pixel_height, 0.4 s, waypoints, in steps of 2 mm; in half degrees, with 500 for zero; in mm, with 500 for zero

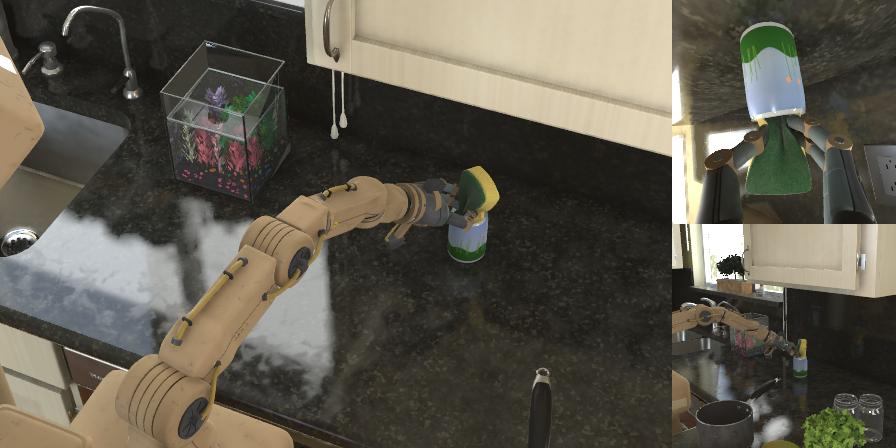R 178 1211 1233, 69 52 49, -52 -10 84, 15, tips 0 -18 120, 10 10 122, -10 13 123. Camera 2223, -1 71 70, 100 2 0

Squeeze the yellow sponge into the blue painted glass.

R463204507501500499511t500497501i500511501m500508500
